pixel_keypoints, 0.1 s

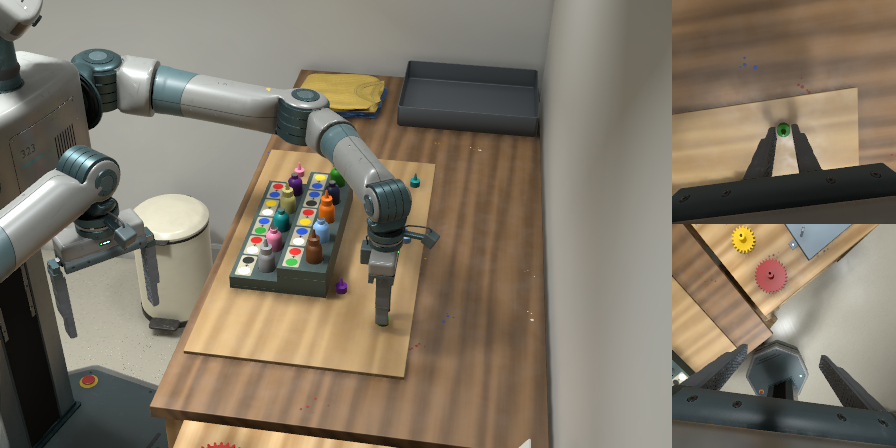R -356 140 1473, 0 82 57, -83 32 -46, 128. L 91 171 1799, 0 82 57, -16 57 -81, 28. Base. Camera 1211, 0 -82 -57

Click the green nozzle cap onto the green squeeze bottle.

R267540500 L548557500545637505547622496 B500500500
